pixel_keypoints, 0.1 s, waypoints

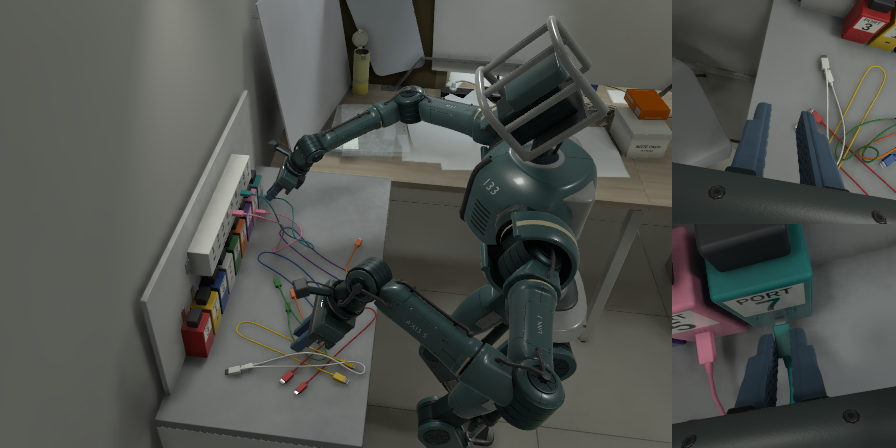R -188 -86 1825, -59 56 58, 14 -64 76, 12. L -66 210 1157, -58 57 59, 13 -65 75, 22. Base. Camera 1175, 2 -76 -65

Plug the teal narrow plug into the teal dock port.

R456417501433458503435451498 B500500500
